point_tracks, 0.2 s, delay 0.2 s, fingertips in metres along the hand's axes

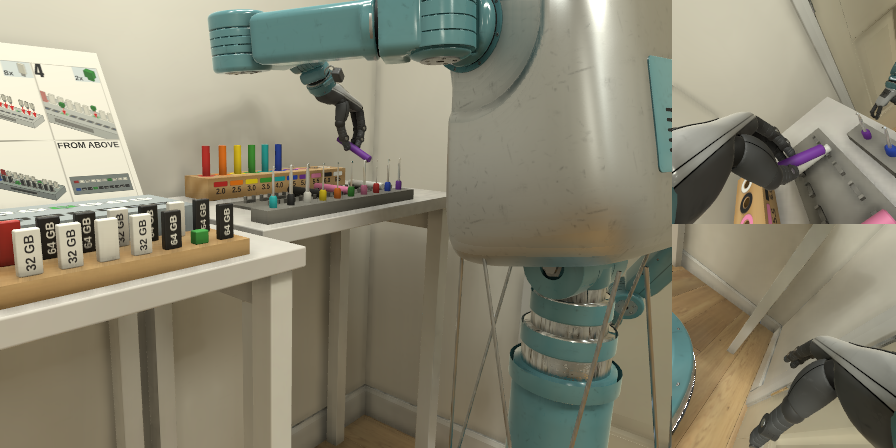R 521 327 1195, -3 98 20, -61 -17 78, 96, tips 15 -12 123, 21 106 124, 4 106 125. L 33 -180 1172, 9 97 22, -64 23 -73, 11, tips 15 -34 124, 24 -60 125, 6 -60 125. Base. Camera 962, 2 -98 -19
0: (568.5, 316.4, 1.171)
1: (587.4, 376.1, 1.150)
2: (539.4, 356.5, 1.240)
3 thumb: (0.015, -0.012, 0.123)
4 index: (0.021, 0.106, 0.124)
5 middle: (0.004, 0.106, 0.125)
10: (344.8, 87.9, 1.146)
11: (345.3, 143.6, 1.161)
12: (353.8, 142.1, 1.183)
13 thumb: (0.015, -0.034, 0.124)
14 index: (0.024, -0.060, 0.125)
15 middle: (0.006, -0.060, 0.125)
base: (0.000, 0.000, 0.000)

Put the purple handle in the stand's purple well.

0: (568.4, 316.4, 1.171)
1: (587.3, 376.0, 1.150)
2: (539.4, 356.5, 1.240)
10: (345.7, 65.4, 1.124)
11: (333.5, 120.6, 1.160)
12: (339.1, 120.3, 1.175)
13 thumb: (0.016, -0.044, 0.121)
14 index: (0.023, -0.057, 0.124)
15 middle: (0.006, -0.055, 0.123)
